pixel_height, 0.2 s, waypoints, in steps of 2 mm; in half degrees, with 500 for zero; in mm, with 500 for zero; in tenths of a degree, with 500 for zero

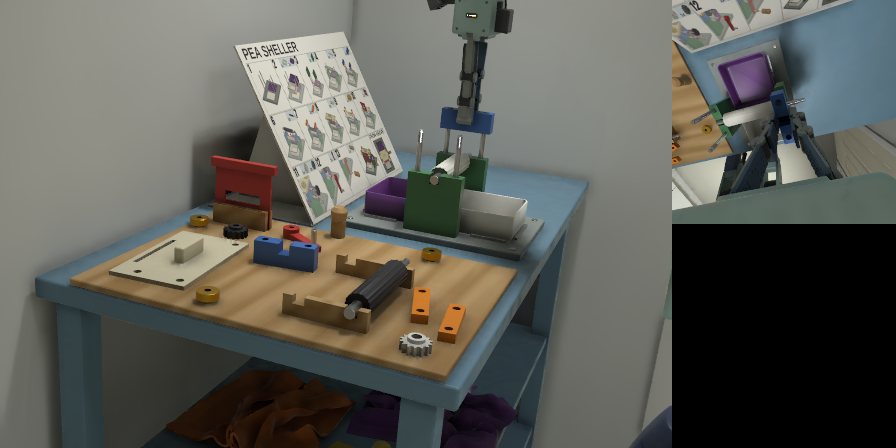R 231 222 1335, 0 100 0, 40 0 92, 19. Base. Camera 1262, 2 31 95, 100 -6 0

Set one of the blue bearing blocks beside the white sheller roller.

R467110519500500500481 B500500500
